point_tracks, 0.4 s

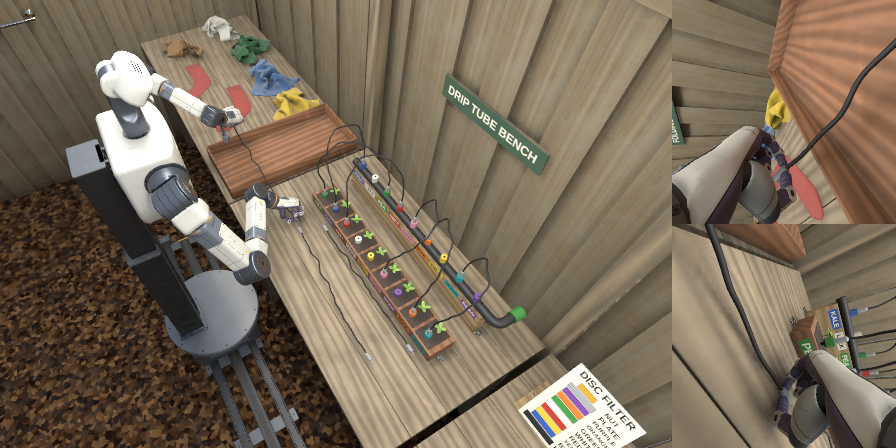R -159 -15 1749, 34 80 50, 77 -54 34, 1, tips 18 35 106, 19 58 107, 6 44 71, -10 40 63, -21 39 57. L -467 -450 1951, -32 7 95, -85 43 -32, 1, tips 19 -35 106, 20 -57 108, 6 -45 62, -10 -43 56, -22 -42 50. Base. Camera 2204, -1 -60 -80
0: (283.9, 194.8, 1.689)
1: (293.7, 220.7, 1.746)
2: (297.8, 217.9, 1.753)
3: (0.018, 0.035, 0.106)
4: (0.019, 0.058, 0.107)
5: (0.006, 0.044, 0.071)
6: (-0.010, 0.040, 0.063)
7: (-0.021, 0.039, 0.057)
10: (234.3, 115.6, 1.838)
11: (229.6, 124.4, 1.948)
12: (233.9, 122.8, 1.955)
13: (0.019, -0.035, 0.106)
14: (0.020, -0.057, 0.108)
15: (0.006, -0.045, 0.062)
16: (-0.010, -0.043, 0.056)
17: (-0.022, -0.042, 0.050)
base: (0.000, 0.000, 0.000)

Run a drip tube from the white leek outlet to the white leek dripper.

0: (283.6, 190.5, 1.664)
1: (293.6, 216.6, 1.723)
2: (297.6, 213.9, 1.729)
3: (0.021, 0.058, 0.091)
4: (0.024, 0.034, 0.091)
5: (0.007, 0.044, 0.066)
6: (-0.010, 0.040, 0.059)
7: (-0.020, 0.041, 0.053)
10: (235.7, 115.0, 1.824)
11: (232.9, 126.2, 1.936)
12: (237.1, 124.5, 1.942)
13: (0.019, -0.047, 0.100)
14: (0.021, -0.044, 0.099)
16: (-0.011, -0.043, 0.055)
